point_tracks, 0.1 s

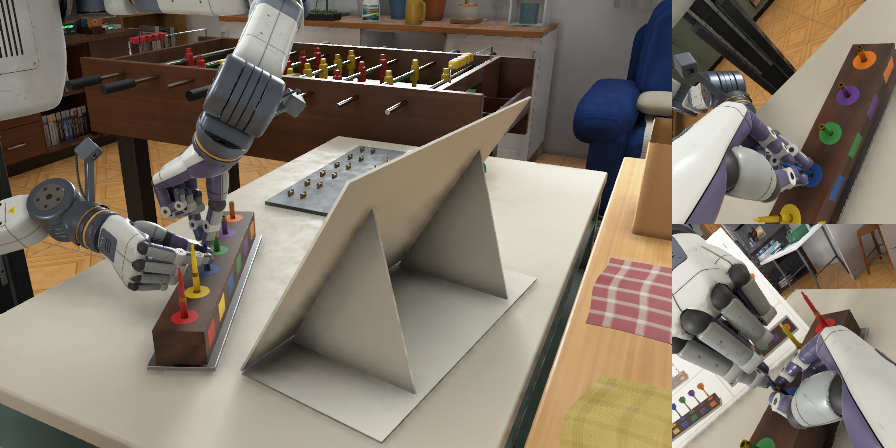R -178 42 852, 94 18 28, 19 39 -90, 0, tips 15 38 124, 16 56 125, 7 44 64, -10 42 57, -22 41 52. L -175 11 839, 0 92 39, 80 24 -56, 0, tips 15 -39 124, 16 -54 125, 7 -45 63, -10 -43 56, -22 -42 51. Base. Camera 448, 0 -92 -40
0: (107.8, 239.3, 0.819)
1: (201.6, 251.5, 0.861)
2: (201.7, 258.0, 0.843)
3: (0.015, 0.038, 0.124)
4: (0.016, 0.056, 0.125)
5: (0.007, 0.044, 0.064)
6: (-0.010, 0.042, 0.057)
7: (-0.022, 0.041, 0.052)
10: (194.7, 142.8, 0.793)
11: (207.3, 233.4, 0.834)
12: (196.9, 229.7, 0.845)
13: (0.015, -0.039, 0.124)
14: (0.016, -0.054, 0.125)
15: (0.007, -0.045, 0.063)
16: (-0.010, -0.043, 0.056)
17: (-0.022, -0.042, 0.051)
base: (0.000, 0.000, 0.000)

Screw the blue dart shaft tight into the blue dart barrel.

0: (107.7, 239.4, 0.819)
1: (201.5, 251.5, 0.861)
2: (201.6, 258.0, 0.843)
3: (0.016, 0.044, 0.122)
4: (0.017, 0.050, 0.123)
6: (-0.011, 0.043, 0.057)
7: (-0.021, 0.041, 0.053)
10: (193.6, 142.6, 0.792)
11: (204.0, 233.9, 0.831)
12: (200.7, 228.3, 0.848)
13: (0.016, -0.049, 0.121)
14: (0.018, -0.044, 0.122)
